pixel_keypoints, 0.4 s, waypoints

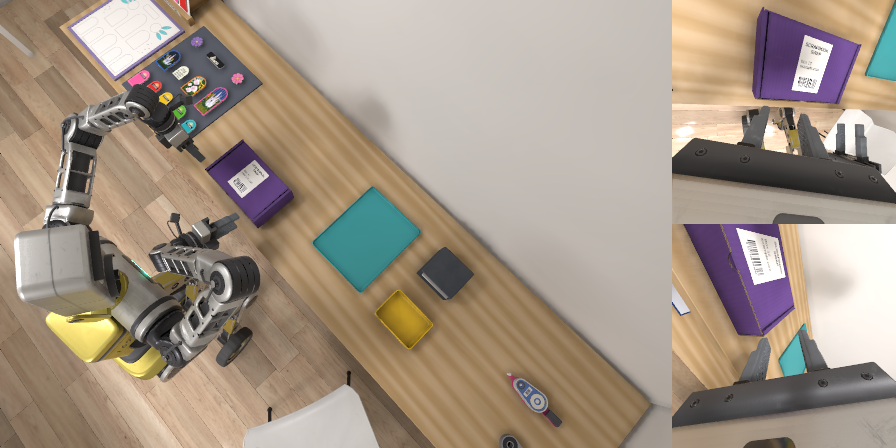R -302 -6 1019, 66 -44 60, 35 -53 -77, 40. L -407 -208 1016, 29 42 86, 60 62 -51, 40. Base. Camera 1130, 0 -25 -97

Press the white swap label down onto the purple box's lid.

done
